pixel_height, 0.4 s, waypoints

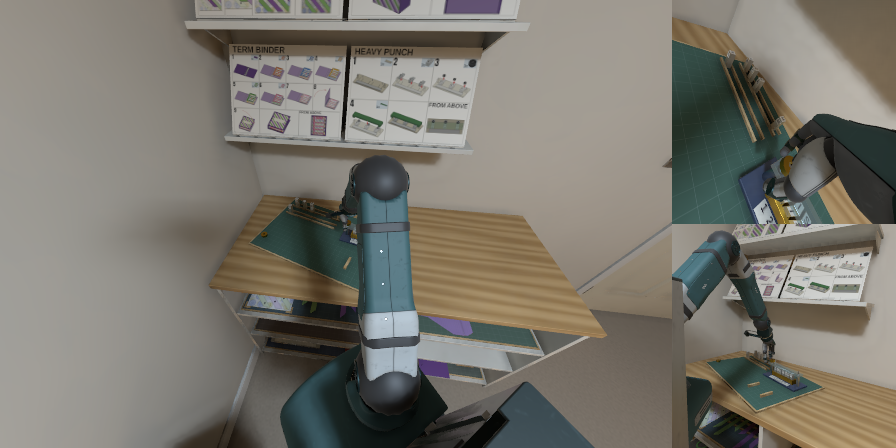R 35 671 706, 0 100 0, -7 0 100, 24, tips 15 19 124, 15 74 125, 7 44 74. Base. Head -30 43. Camera 770, 0 69 72, 100 0 0

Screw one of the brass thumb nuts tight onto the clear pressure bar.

R347222098500504500499t500500500i500500500m500500500 B500500500
